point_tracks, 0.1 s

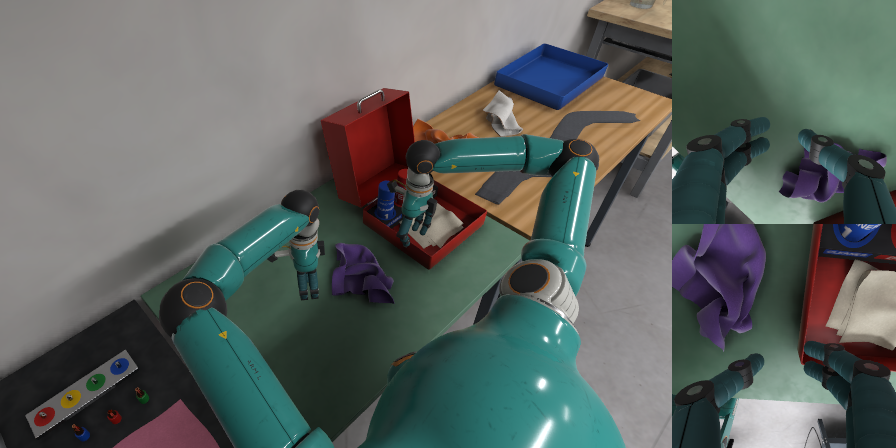R 190 26 1132, 3 71 70, 64 -56 54, 40, tips 0 -29 145, 12 28 146, -12 28 147. L -63 138 1043, 3 72 70, -12 -69 71, 28, tips 0 23 146, 12 -22 147, -12 -22 147. Base. Camera 948, -2 -71 -70
0: (416.8, 197.1, 1.048)
1: (405.3, 240.6, 1.116)
2: (418.6, 226.8, 1.148)
3: (0.000, -0.029, 0.145)
4: (0.012, 0.028, 0.146)
5: (-0.012, 0.028, 0.147)
10: (303.3, 248.0, 0.959)
11: (306.4, 275.6, 1.060)
12: (308.1, 292.3, 1.026)
13: (0.000, 0.023, 0.146)
14: (0.012, -0.022, 0.147)
15: (-0.012, -0.022, 0.147)
base: (0.000, 0.000, 0.000)

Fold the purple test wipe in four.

0: (407.0, 216.0, 1.029)
1: (396.3, 259.5, 1.096)
2: (409.6, 244.5, 1.130)
3: (0.000, -0.030, 0.146)
4: (0.012, 0.028, 0.147)
5: (-0.012, 0.027, 0.147)
10: (316.4, 242.1, 0.988)
11: (319.2, 269.3, 1.089)
12: (319.6, 285.7, 1.054)
15: (-0.012, -0.022, 0.146)
